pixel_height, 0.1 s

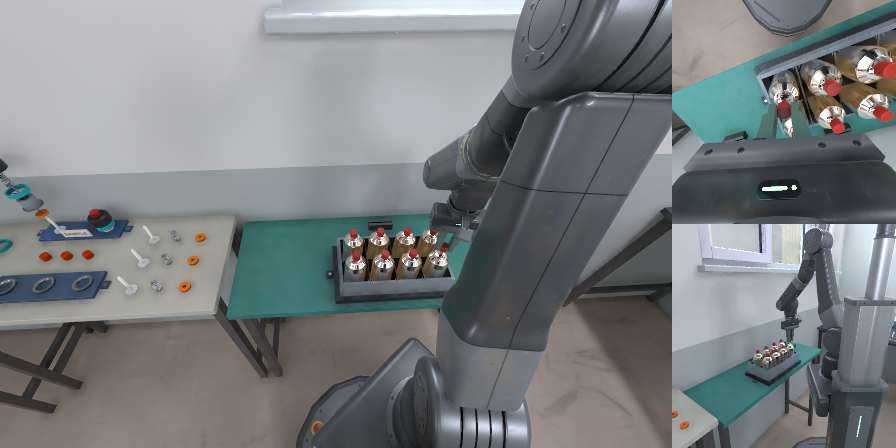R 269 572 428, 0 100 0, -98 0 20, 18. Base. Camera 745, 0 75 66, 100 0 0

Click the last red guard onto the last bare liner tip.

R443246170500500500482 B500500500
